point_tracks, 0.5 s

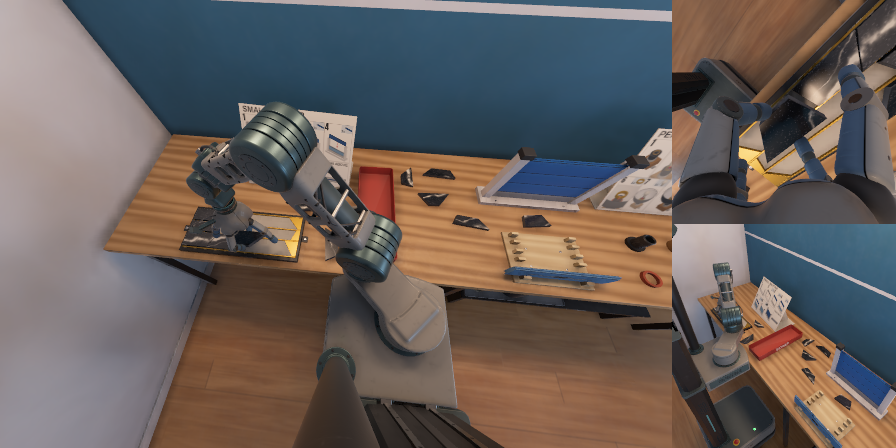R -300 43 740, -1 56 83, 10 -82 56, 50, tips 0 -35 157, 98 0 156, 0 34 157, -97 0 156. Base. Head 6 63. Camera 1534, 0 -45 -89
0: (230.7, 214.4, 0.641)
1: (240.6, 245.3, 0.720)
2: (247.5, 227.2, 0.759)
3: (0.000, -0.035, 0.157)
4: (0.098, 0.000, 0.156)
5: (0.000, 0.034, 0.157)
6: (-0.097, 0.000, 0.156)
base: (0.000, 0.000, 0.000)
head: (0.098, 1.100)

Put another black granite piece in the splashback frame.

0: (234.8, 218.9, 0.665)
1: (244.6, 246.3, 0.749)
2: (249.8, 232.4, 0.780)
3: (0.000, -0.027, 0.155)
5: (0.000, 0.020, 0.152)
head: (0.095, 1.099)
